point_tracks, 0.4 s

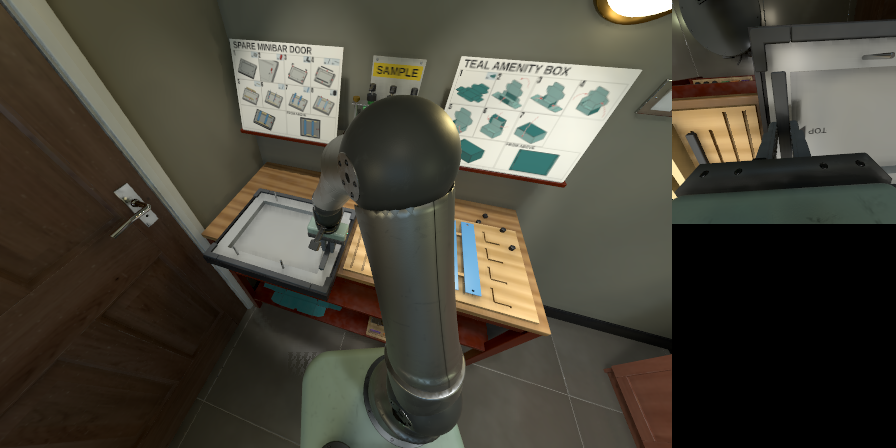R -24 77 728, -2 61 79, -96 -23 16, 17. Base. Camera 697, 0 -66 -75
0: (327.0, 224.6, 0.632)
1: (332.9, 248.3, 0.725)
2: (322.1, 245.4, 0.731)
base: (0.000, 0.000, 0.000)

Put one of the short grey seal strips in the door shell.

0: (329.8, 229.1, 0.646)
1: (333.9, 251.3, 0.739)
2: (328.2, 249.7, 0.743)
